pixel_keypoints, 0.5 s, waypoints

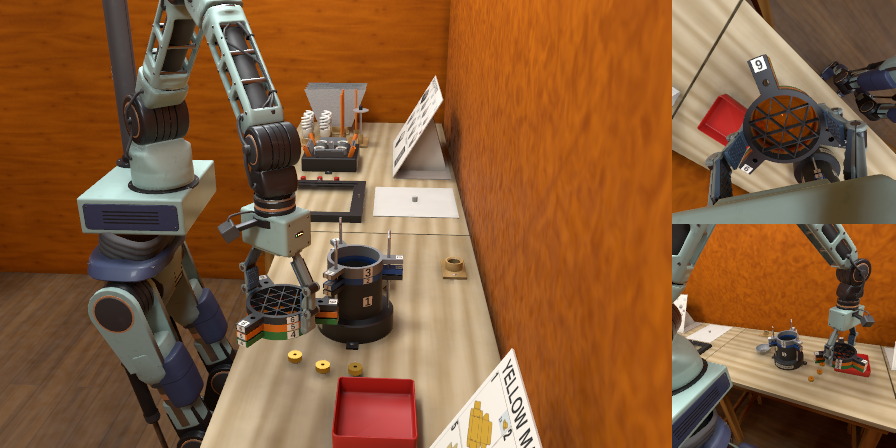R -92 144 1075, 1 92 40, -79 -24 57, 107. Base. Camera 718, -1 -92 -39

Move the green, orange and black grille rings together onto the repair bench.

R430620505460735507408697502
